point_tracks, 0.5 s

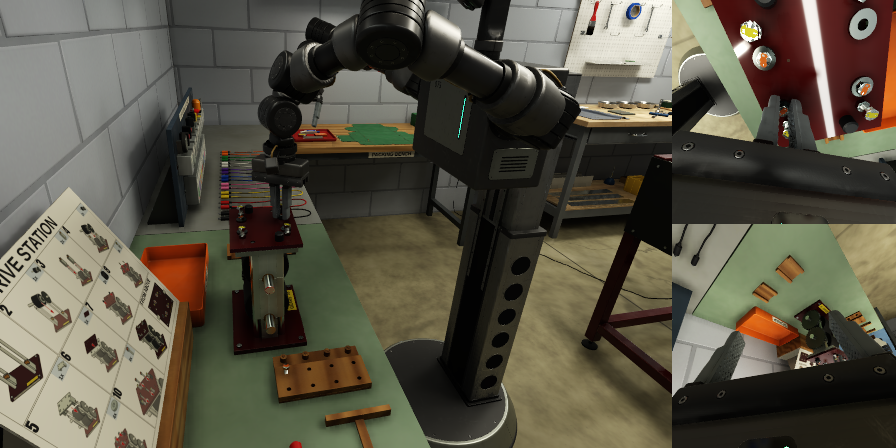R -119 -321 1284, -18 98 -3, 95 17 -26, 100. L -119 -25 899, -4 90 43, -96 -16 25, 12. Camera 1394, 4 -90 -43
0: (304.0, 82.6, 1.287)
1: (279.3, 118.1, 1.300)
2: (314.8, 122.1, 1.268)
10: (279.3, 158.2, 0.848)
11: (273.6, 210.4, 0.903)
12: (287.1, 212.6, 0.895)

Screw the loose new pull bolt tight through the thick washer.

0: (304.1, 82.5, 1.288)
1: (279.4, 118.0, 1.300)
2: (314.9, 122.0, 1.269)
10: (278.3, 157.8, 0.850)
11: (273.8, 207.4, 0.918)
12: (285.1, 214.7, 0.886)
